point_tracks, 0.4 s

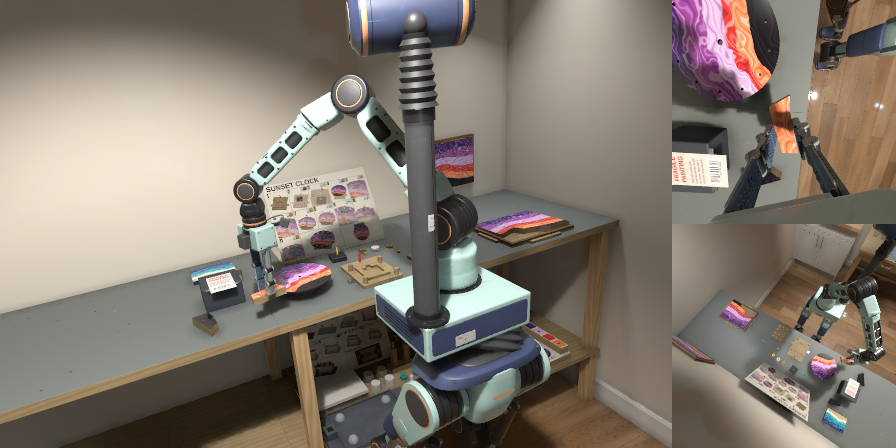R -195 171 1236, 11 94 33, 67 18 -72, 29. Base. Camera 648, -11 -94 -33
0: (257.9, 244.6, 1.197)
1: (260.1, 282.1, 1.254)
2: (269.9, 287.0, 1.218)
base: (0.000, 0.000, 0.000)

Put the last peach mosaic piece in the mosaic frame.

0: (296.4, 229.2, 1.235)
1: (300.1, 267.5, 1.281)
2: (304.4, 269.2, 1.267)
